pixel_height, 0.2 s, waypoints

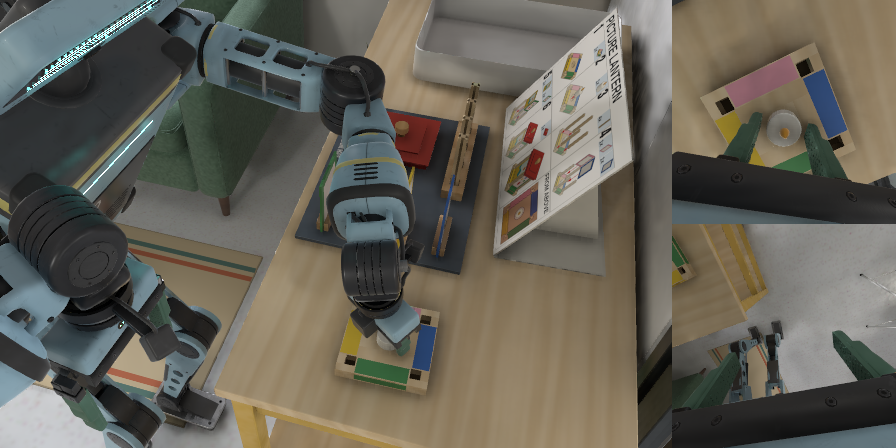R -215 613 340, 0 100 0, -39 0 -92, 110. L 83 867 540, 18 97 14, 62 0 -79, 51. Base. Camera 904, 0 75 66, 100 0 0

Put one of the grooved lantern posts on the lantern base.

R129367292 L389327054499500500495 B500500500
